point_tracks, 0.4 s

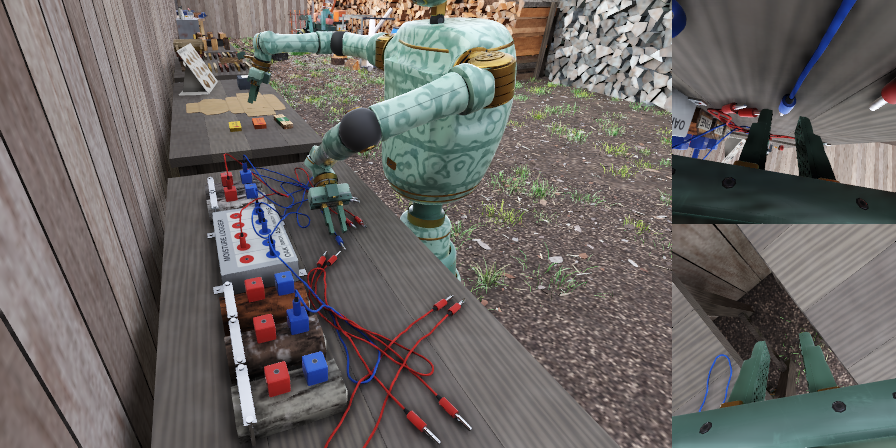R -324 -486 1501, -35 78 52, 11 -52 85, 31. L 4 13 1037, 23 92 -30, 95 -15 27, 24. Base. Camera 578, 0 -86 -51
0: (259.0, 67.0, 1.439)
1: (249.4, 99.3, 1.480)
2: (253.3, 96.1, 1.523)
10: (326.5, 187.8, 1.074)
11: (344.5, 226.7, 1.043)
12: (328.7, 229.3, 1.031)
base: (0.000, 0.000, 0.000)

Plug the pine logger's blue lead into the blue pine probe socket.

0: (259.0, 67.0, 1.439)
1: (249.5, 99.3, 1.480)
2: (253.3, 96.1, 1.523)
10: (327.7, 195.1, 1.076)
11: (345.6, 234.2, 1.046)
12: (329.9, 236.8, 1.034)
